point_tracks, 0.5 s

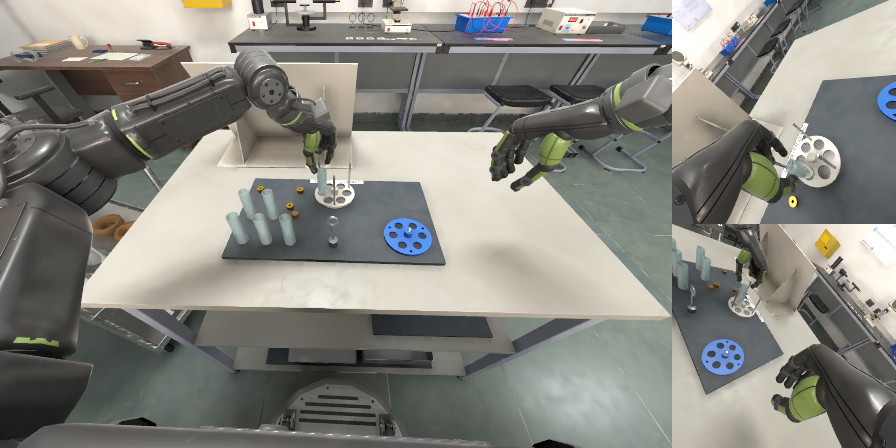R 294 -78 399, 0 66 75, -47 -66 59, 16, tips 15 31 124, 22 62 125, 4 62 125, -13 62 121, -28 65 109. L -35 -141 550, 0 67 74, -63 57 -52, 17, tips 15 -24 124, 15 -70 125, 7 -43 73, -10 -40 63, -21 -40 57. Base. Head 2 48. Camera 1274, 0 -67 -74
0: (558.2, 103.1, 0.310)
1: (517.9, 182.9, 0.389)
2: (498.7, 171.3, 0.410)
3: (0.015, 0.031, 0.124)
4: (0.022, 0.062, 0.125)
5: (0.004, 0.062, 0.125)
6: (-0.013, 0.062, 0.121)
7: (-0.028, 0.065, 0.109)
10: (317.2, 109.9, 0.461)
11: (314.6, 166.2, 0.540)
12: (325.3, 159.2, 0.559)
13: (0.015, -0.024, 0.124)
14: (0.015, -0.070, 0.125)
15: (0.007, -0.043, 0.073)
16: (-0.010, -0.040, 0.063)
17: (-0.021, -0.040, 0.057)
base: (0.000, 0.000, 0.000)
head: (0.041, 0.838)

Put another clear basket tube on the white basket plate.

0: (558.4, 103.1, 0.309)
1: (518.0, 183.0, 0.388)
2: (498.8, 171.4, 0.409)
3: (0.015, 0.030, 0.124)
5: (0.004, 0.063, 0.125)
10: (291.2, 99.3, 0.420)
11: (295.5, 163.1, 0.496)
12: (302.1, 153.3, 0.522)
13: (0.015, -0.022, 0.124)
15: (0.007, -0.043, 0.074)
16: (-0.010, -0.040, 0.066)
17: (-0.022, -0.040, 0.059)
